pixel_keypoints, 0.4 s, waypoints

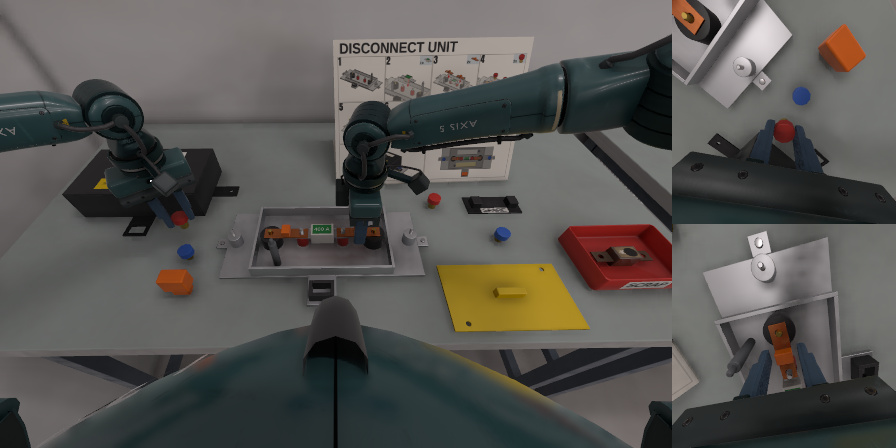R 43 9 539, -1 64 77, 2 77 -64, 36. L -293 -14 525, 0 64 77, -84 42 -35, 26. Base. Head 0 50. Camera 458, 0 -64 -77

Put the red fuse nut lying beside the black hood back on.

R538397431529462445532496442 L286396389320495401333472418
